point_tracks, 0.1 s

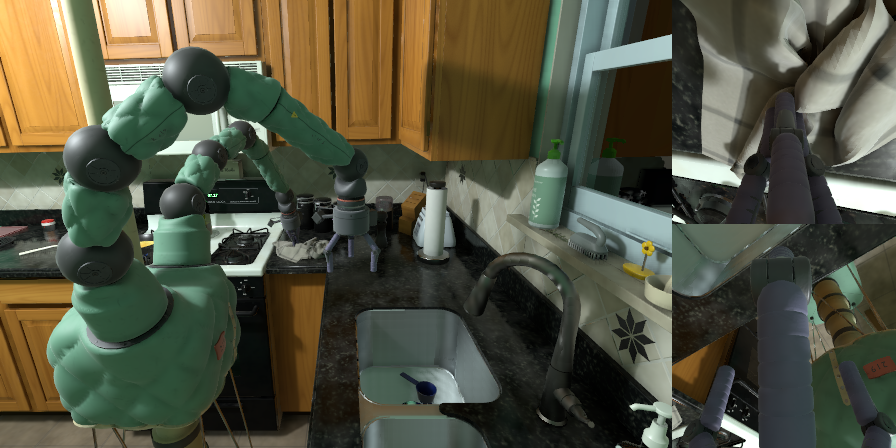R 38 102 860, 2 95 30, -2 30 -95, 102. L -186 85 1643, 13 85 52, 38 44 -82, 4. Camera 842, -2 -95 -30
0: (350.3, 217.5, 0.824)
1: (350.3, 255.6, 0.918)
2: (351.3, 276.6, 0.802)
10: (289.4, 219.2, 1.581)
11: (295.2, 242.7, 1.633)
12: (293.8, 240.2, 1.653)

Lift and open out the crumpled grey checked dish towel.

0: (350.2, 217.5, 0.824)
1: (350.3, 255.5, 0.918)
2: (351.3, 276.7, 0.802)
10: (289.0, 217.8, 1.578)
11: (296.1, 243.5, 1.614)
12: (292.2, 236.9, 1.666)
